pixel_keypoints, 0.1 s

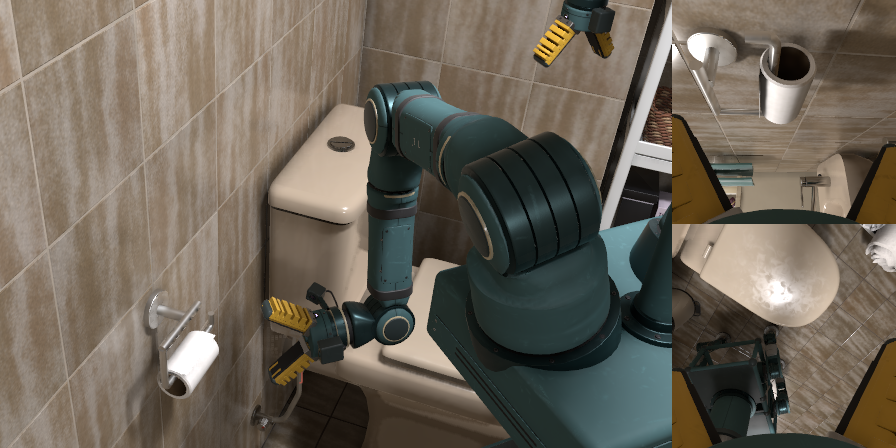R 402 -281 1447, -7 82 57, 90 -19 39, 87. L -105 183 1282, -95 19 -23, 4 85 53, 87. Camera 1145, 7 -82 -57

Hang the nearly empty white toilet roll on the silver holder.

R750153500 L508652501436719501430634500
